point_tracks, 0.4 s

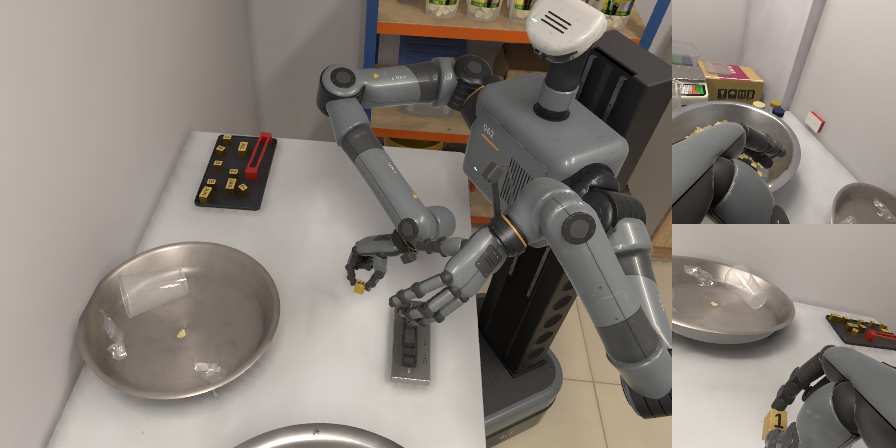R 57 126 1265, -21 84 50, -84 -41 34, 6, tips 17 31 123, 25 62 125, 6 45 63, -14 43 56. L 116 77 875, -73 20 66, 35 -72 60, 96, tips 17 13 122, 29 -106 123, 6 -107 125, -18 -107 121. Base. Camera 1109, 1 -68 -73
0: (374.3, 235.0, 1.206)
1: (366.1, 283.1, 1.261)
2: (355.8, 277.7, 1.270)
3: (0.017, 0.031, 0.123)
4: (0.025, 0.062, 0.125)
5: (0.006, 0.045, 0.063)
6: (-0.014, 0.043, 0.056)
10: (481.9, 261.4, 0.797)
11: (421.1, 245.2, 0.910)
12: (400.8, 304.3, 0.841)
13: (0.017, 0.013, 0.122)
14: (0.029, -0.106, 0.123)
15: (0.006, -0.107, 0.125)
16: (-0.018, -0.107, 0.121)
base: (0.000, 0.000, 0.000)

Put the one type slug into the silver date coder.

0: (404.5, 265.0, 1.152)
1: (394.3, 314.3, 1.204)
2: (385.6, 310.5, 1.210)
3: (0.022, 0.051, 0.117)
4: (0.023, 0.043, 0.117)
6: (-0.013, 0.043, 0.056)
10: (482.1, 261.3, 0.797)
11: (421.2, 245.0, 0.910)
12: (400.9, 304.1, 0.841)
